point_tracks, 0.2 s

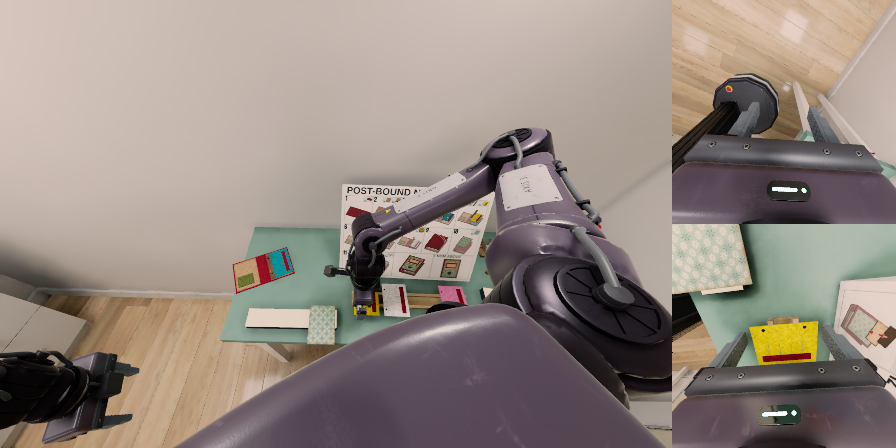R 69 217 669, 0 62 78, 4 -78 62, 108. L -422 344 451, 0 62 79, -34 -74 58, 70. Base. Head -29 52. Camera 1487, 0 -62 -79
0: (362.2, 278.4, 0.575)
1: (358.7, 318.0, 0.629)
2: (357.9, 275.5, 0.709)
10: (70.4, 392.0, 0.357)
11: (130.0, 368.6, 0.478)
12: (120.8, 421.4, 0.425)
base: (0.000, 0.000, 0.000)
head: (-0.498, 0.901)

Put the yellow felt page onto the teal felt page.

0: (362.1, 279.1, 0.578)
1: (358.6, 318.5, 0.632)
2: (357.7, 276.1, 0.712)
10: (70.4, 392.3, 0.357)
11: (130.0, 368.7, 0.477)
12: (120.8, 421.6, 0.425)
head: (-0.496, 0.901)
